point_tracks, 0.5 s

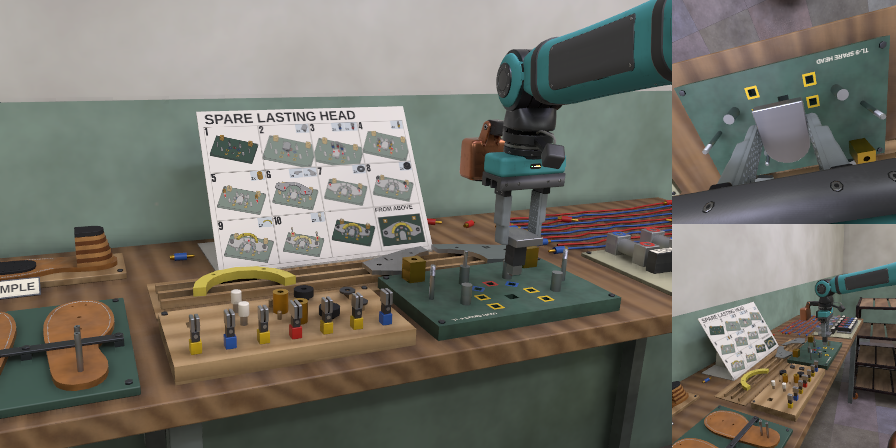R 271 15 974, -2 96 28, -93 8 -35, 47. Base. Camera 379, 2 -96 -28
0: (525.1, 152.9, 0.940)
1: (535.6, 230.8, 0.985)
2: (498.2, 234.8, 0.962)
base: (0.000, 0.000, 0.000)

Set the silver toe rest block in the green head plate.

0: (523.3, 171.2, 0.948)
1: (531.3, 247.9, 0.991)
2: (499.8, 251.8, 0.971)
